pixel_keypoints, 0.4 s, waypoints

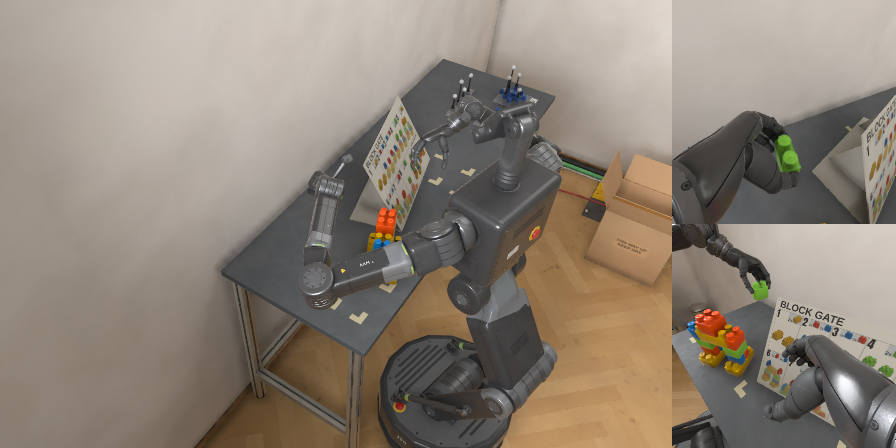R 311 -201 2005, -11 97 24, -99 -14 10, 80, tips 15 -1 124, 21 94 125, 4 94 125, -13 95 122, -28 96 107. L -10 -115 1908, 40 23 89, 74 49 -46, 50, tips 15 -13 124, 21 -78 125, 4 -79 125, -13 -71 121, -27 -73 109. Base. Camera 1540, 0 -69 -72

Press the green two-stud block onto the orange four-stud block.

R597355500609412500576406501t500500500m500501500r500500500l500500500 L493422478518454472509438473t501479497i499512499m500508499l500500500 B501499500
